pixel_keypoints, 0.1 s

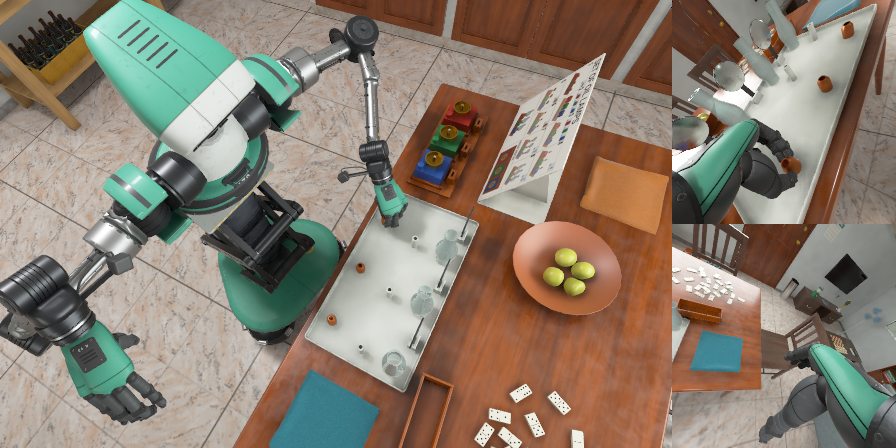R -309 238 657, 9 47 88, 53 73 -44, 96, tips 15 -12 123, 21 106 124, 4 106 125, -13 107 122, -28 104 102. L 149 -15 1200, 10 46 88, -41 -79 46, 19, tips 15 -26 125, 24 -60 126, 7 -60 126, -9 -40 63, -21 -39 57. Base. Camera 1092, -10 -47 -88

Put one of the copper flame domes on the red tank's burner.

R265698500t500500500i500500500r500500500 L549460499547486496551496502t501490498i500503499m500504499r500500498l500500498 B500500500
